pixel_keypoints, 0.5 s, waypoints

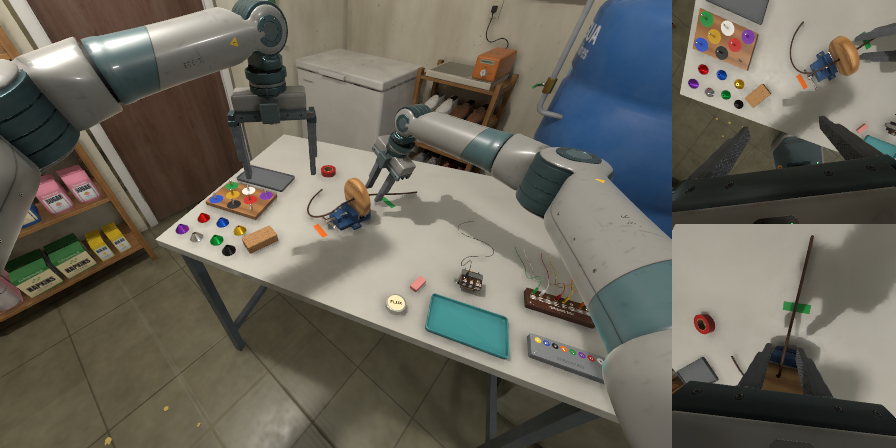R 120 -102 879, -26 56 79, 47 78 -41, 45. L -121 -119 616, 0 73 69, 99 -8 9, 128. Camera 609, 0 -73 -69

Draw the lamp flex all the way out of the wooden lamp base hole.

R551414517533451505537459524 L436337499478415499410421500
